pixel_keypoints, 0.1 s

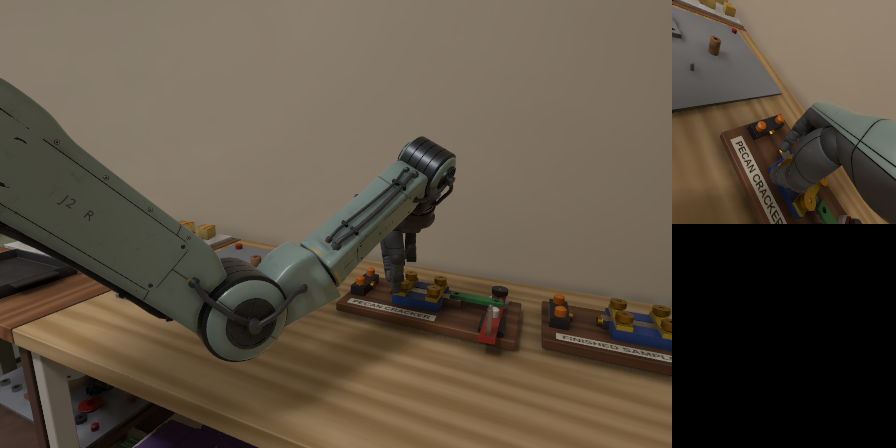R 110 105 782, 0 97 25, -5 -24 97, 16, tips 19 31 149, 21 80 150, 8 53 90, -13 48 80. Base. Camera 362, 0 -97 -24

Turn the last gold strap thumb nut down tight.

R571492481569588485566579478t501501500i500500500m500500500r500500500 B500500500
